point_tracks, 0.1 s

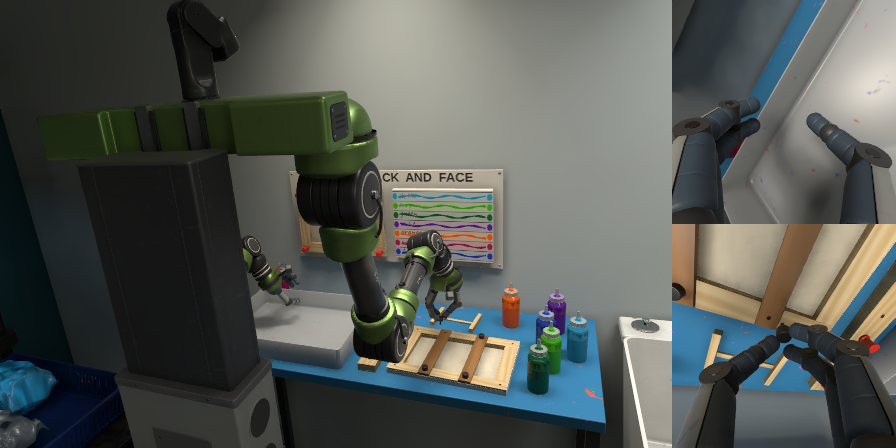R 300 257 1473, -4 89 46, -100 -2 -5, 5, tips 0 -13 146, 12 13 147, -12 6 146. L -137 224 1706, 58 39 71, 19 79 -59, 46, tips 0 32 145, 12 -31 147, -12 -31 147. Base. Camera 805, -10 -95 -30
0: (445.5, 277.6, 1.417)
1: (444.2, 312.7, 1.473)
2: (435.4, 312.6, 1.472)
3: (0.000, -0.013, 0.146)
4: (0.012, 0.013, 0.147)
5: (-0.012, 0.006, 0.146)
10: (269.5, 279.2, 1.620)
11: (295.3, 299.2, 1.687)
12: (292.3, 282.0, 1.725)
13: (0.000, 0.032, 0.145)
14: (0.012, -0.031, 0.147)
15: (-0.012, -0.031, 0.147)
base: (0.000, 0.000, 0.000)

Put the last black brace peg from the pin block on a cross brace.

0: (449.3, 279.6, 1.425)
1: (447.5, 314.3, 1.481)
2: (440.5, 314.2, 1.481)
3: (0.000, -0.010, 0.145)
4: (0.012, 0.007, 0.145)
5: (-0.012, 0.006, 0.145)
10: (269.5, 279.2, 1.620)
11: (295.3, 299.2, 1.686)
12: (292.3, 282.0, 1.725)
14: (0.012, -0.031, 0.146)
15: (-0.012, -0.031, 0.146)
